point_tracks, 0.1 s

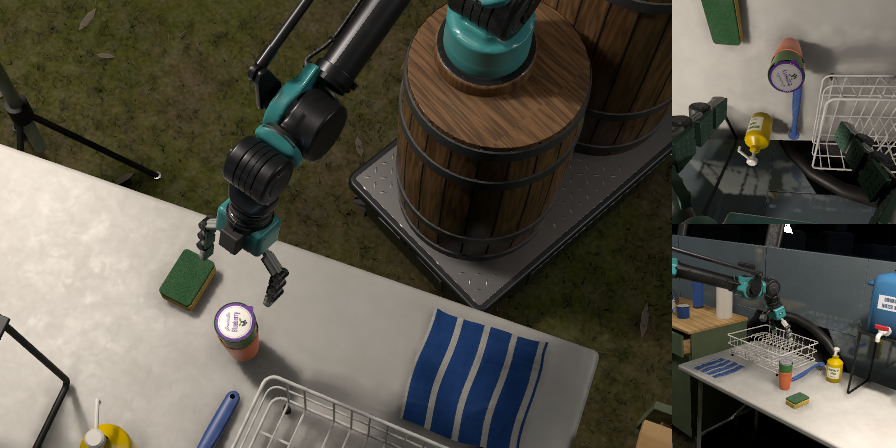R -152 84 1734, -18 62 76, 79 55 -26, 116. Camera 1891, -3 -40 -92
0: (245.7, 229.7, 1.642)
1: (203.3, 253.1, 1.752)
2: (270.9, 302.3, 1.716)

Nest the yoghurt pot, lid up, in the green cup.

done
